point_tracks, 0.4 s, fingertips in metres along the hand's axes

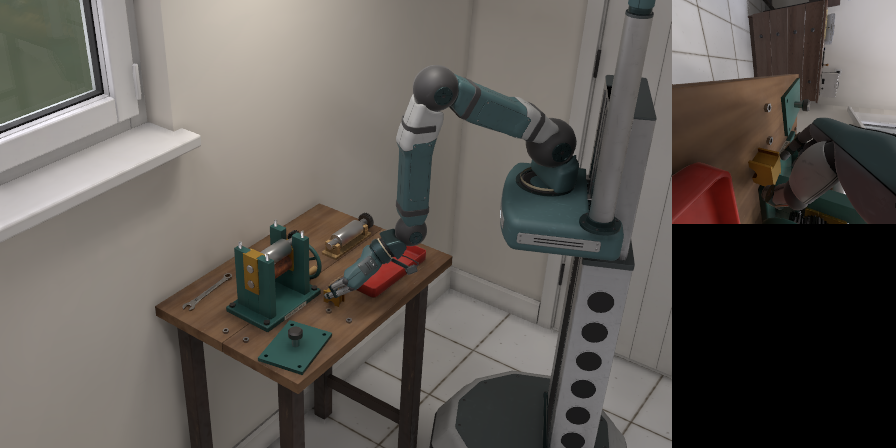R -2 158 2104, -63 39 67, -51 44 -73, 27, tips 15 18 125, 15 76 126, 6 44 74. Base. Camera 1266, 0 -85 -52
0: (366.3, 270.5, 2.023)
1: (339.2, 283.3, 2.121)
2: (329.2, 292.9, 2.087)
3 thumb: (0.015, 0.018, 0.125)
4 index: (0.015, 0.076, 0.126)
5 middle: (0.006, 0.044, 0.074)
base: (0.000, 0.000, 0.000)

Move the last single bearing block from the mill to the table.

0: (367.2, 238.9, 1.978)
1: (339.4, 253.4, 2.076)
2: (329.2, 262.7, 2.042)
